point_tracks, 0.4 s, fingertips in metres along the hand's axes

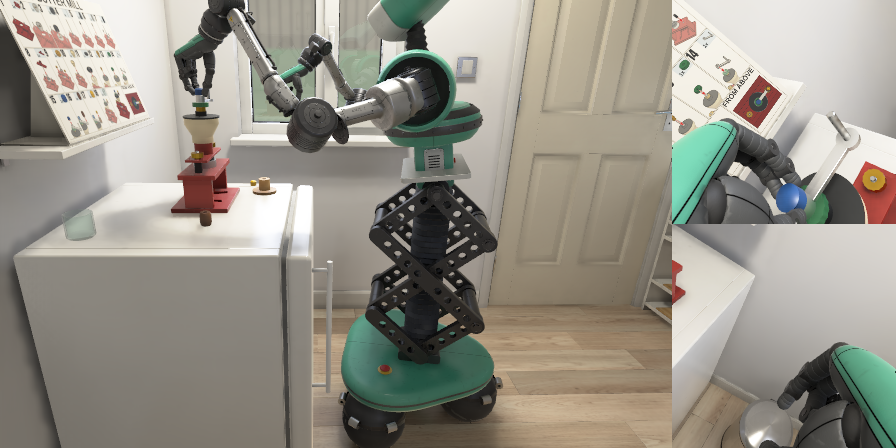R -158 -390 1475, -2 98 20, -100 -1 -4, 17, tips 15 24 124, 15 70 125, 7 43 74, -10 41 66, -21 39 60. L -339 -332 1112, -7 92 38, 89 23 -40, 14, tips 16 -31 124, 24 -61 125, 6 -59 124, -10 -43 56, -22 -41 51. Base. Camera 1219, 2 -94 -35
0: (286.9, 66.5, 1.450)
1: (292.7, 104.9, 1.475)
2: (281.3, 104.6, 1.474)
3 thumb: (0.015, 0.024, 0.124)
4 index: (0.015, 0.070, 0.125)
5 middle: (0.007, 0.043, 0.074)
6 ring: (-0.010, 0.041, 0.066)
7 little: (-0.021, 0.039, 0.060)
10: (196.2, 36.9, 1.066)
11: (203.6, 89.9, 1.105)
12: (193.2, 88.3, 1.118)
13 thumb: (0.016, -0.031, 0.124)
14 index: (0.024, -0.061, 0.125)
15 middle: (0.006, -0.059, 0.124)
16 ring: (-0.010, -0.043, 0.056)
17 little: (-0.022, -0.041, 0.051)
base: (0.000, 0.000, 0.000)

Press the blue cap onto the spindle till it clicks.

0: (286.3, 66.5, 1.450)
1: (292.2, 104.8, 1.475)
2: (280.9, 104.6, 1.473)
3 thumb: (0.015, 0.025, 0.124)
10: (194.9, 34.8, 1.065)
11: (200.7, 87.6, 1.106)
12: (194.4, 86.8, 1.114)
13 thumb: (0.018, -0.052, 0.117)
14 index: (0.022, -0.049, 0.121)
15 middle: (0.006, -0.050, 0.121)
17 little: (-0.021, -0.041, 0.051)
